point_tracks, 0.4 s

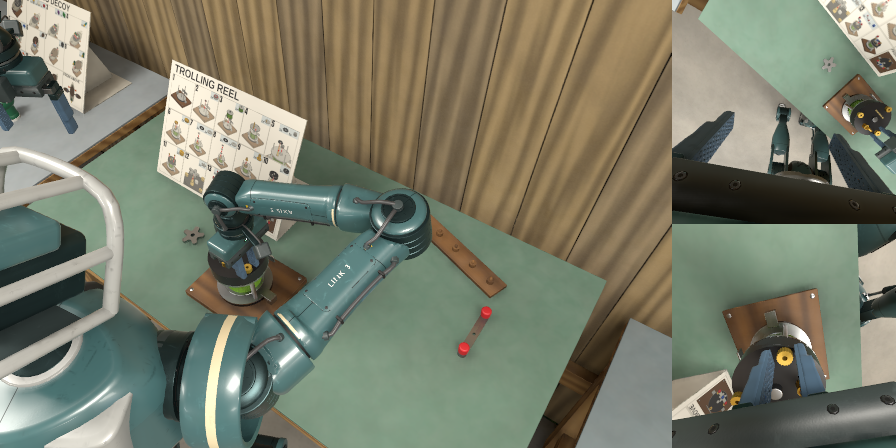R -174 83 1040, 4 64 77, -59 64 -50, 25. L -517 -174 918, 3 65 76, 99 6 -10, 110. Base. Camera 990, -3 -64 -77
0: (235.2, 226.4, 0.948)
1: (253.9, 257.6, 1.052)
2: (238.6, 273.0, 1.029)
10: (1.3, 61.9, 0.827)
11: (72.4, 124.2, 0.912)
12: (2.0, 121.1, 0.925)
base: (0.000, 0.000, 0.000)

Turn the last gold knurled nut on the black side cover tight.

0: (235.0, 226.3, 0.948)
1: (253.5, 261.2, 1.046)
2: (238.8, 269.4, 1.035)
10: (1.1, 61.9, 0.827)
11: (72.2, 124.2, 0.912)
12: (1.8, 121.1, 0.925)
